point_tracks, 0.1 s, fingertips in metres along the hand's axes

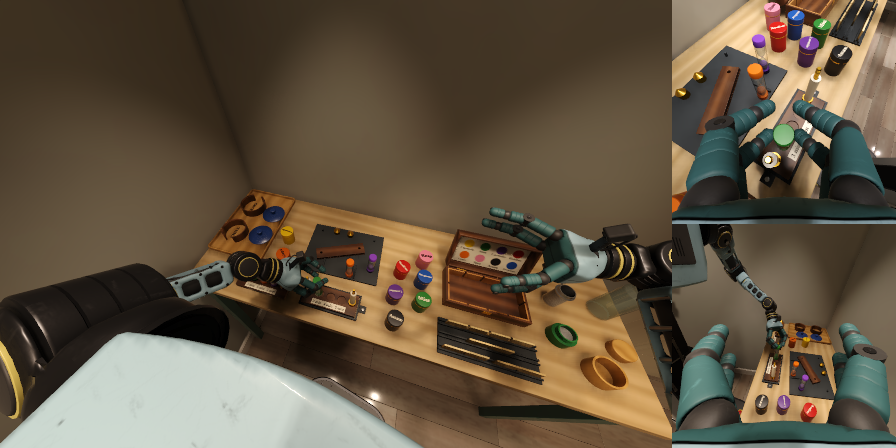R 284 44 400, -97 -9 23, 20 -84 50, 112, tips 19 -66 131, 19 66 131, -19 66 131, -19 -66 131. L -49 158 668, 75 27 60, 21 76 -62, 17, tips 19 16 131, 19 -17 131, -19 -19 131, -19 18 131. Base. Camera 748, 0 -63 -78
0: (581.8, 257.1, 0.372)
1: (504.2, 285.2, 0.367)
2: (492.7, 216.9, 0.433)
3 thumb: (0.019, -0.066, 0.131)
4 index: (0.019, 0.066, 0.131)
5 middle: (-0.019, 0.066, 0.131)
6 ring: (-0.019, -0.066, 0.131)
10: (281.4, 270.9, 0.596)
11: (319.2, 282.9, 0.657)
12: (317.1, 271.4, 0.679)
13 thumb: (0.019, 0.016, 0.131)
14 index: (0.019, -0.017, 0.131)
15 middle: (-0.019, -0.019, 0.131)
16 ring: (-0.019, 0.018, 0.131)
base: (0.000, 0.000, 0.000)

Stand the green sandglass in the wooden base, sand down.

0: (581.7, 257.1, 0.372)
1: (504.1, 285.2, 0.367)
2: (492.7, 216.9, 0.433)
10: (281.9, 271.3, 0.600)
11: (319.3, 283.5, 0.660)
12: (317.2, 272.0, 0.683)
13 thumb: (0.019, 0.017, 0.131)
15 middle: (-0.019, -0.011, 0.129)
16 ring: (-0.019, 0.012, 0.129)
